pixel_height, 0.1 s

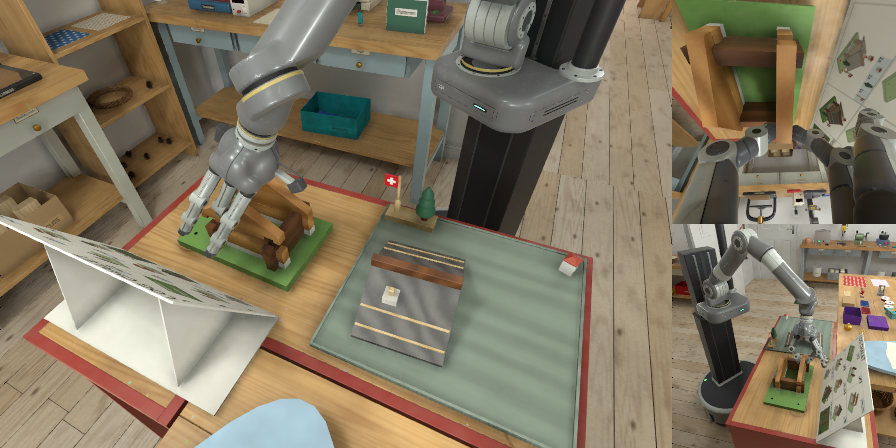R -210 473 527, -41 90 16, -46 -6 -88, 14, tips 0 -20 175, 30 104 173, 0 17 177, -30 99 175. Camera 633, -4 71 70, 100 5 0

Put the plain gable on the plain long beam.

R236204157501501500486t500511496i500503498m500482493r500500500
